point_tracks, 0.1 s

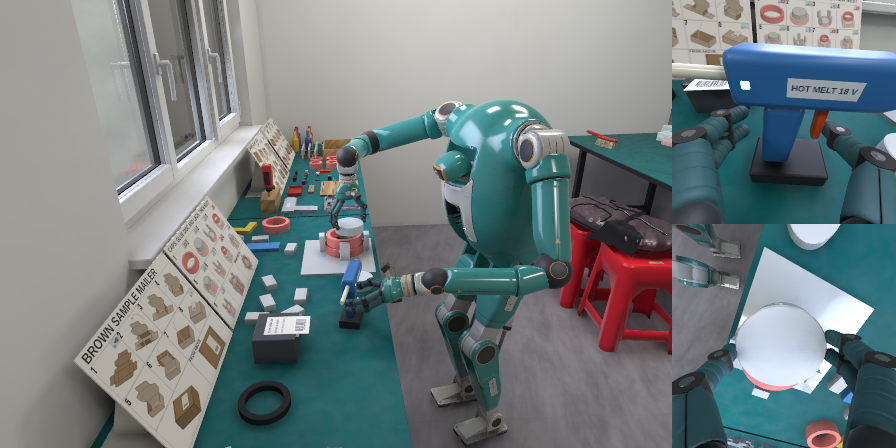R 45 -6 1581, 3 93 37, -88 20 -43, 94, tips 0 -60 146, 12 51 146, -12 52 147. L 47 202 1258, -93 21 29, 19 -39 90, 78, tips 0 48 145, 12 -47 147, -12 -47 147. Base. Camera 761, -4 -92 -39
0: (347.0, 188.7, 1.537)
1: (361.6, 218.1, 1.605)
2: (333.6, 224.5, 1.556)
3: (0.000, -0.060, 0.146)
4: (0.012, 0.051, 0.146)
5: (-0.012, 0.052, 0.147)
10: (393.0, 287.4, 1.223)
11: (354.2, 285.8, 1.302)
12: (348.8, 304.5, 1.214)
13: (0.000, 0.048, 0.145)
14: (0.012, -0.047, 0.147)
15: (-0.012, -0.047, 0.147)
base: (0.000, 0.000, 0.000)

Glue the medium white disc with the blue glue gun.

0: (343.8, 186.2, 1.572)
1: (355.1, 214.8, 1.644)
2: (334.0, 221.6, 1.588)
3: (0.000, -0.049, 0.147)
4: (0.012, 0.043, 0.147)
5: (-0.012, 0.044, 0.147)
10: (393.1, 287.5, 1.222)
11: (354.2, 286.3, 1.300)
12: (349.0, 304.3, 1.214)
13: (0.000, 0.045, 0.145)
